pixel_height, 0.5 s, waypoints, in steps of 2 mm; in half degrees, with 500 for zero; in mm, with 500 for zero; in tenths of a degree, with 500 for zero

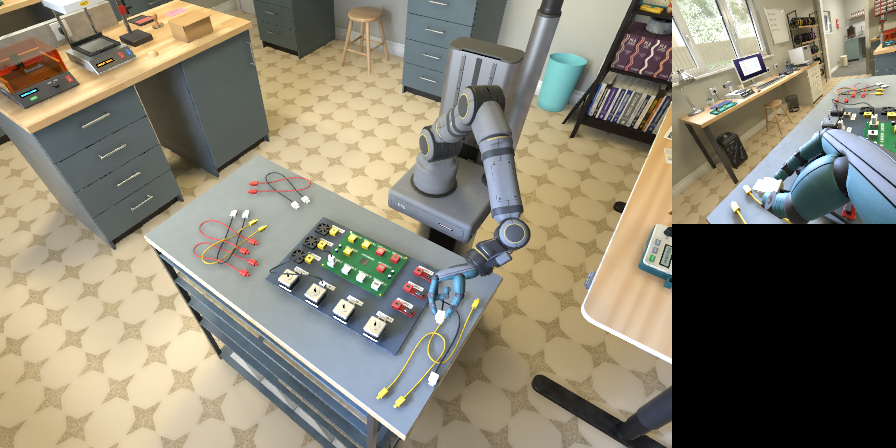R 182 750 440, -27 52 -81, -93 8 36, 6, tips 13 27 104, 13 52 105, 6 38 53. Base. Camera 1758, -4 73 68, 100 5 0

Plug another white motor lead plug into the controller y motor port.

R458269569497481491494t501508498i501492498m500500500
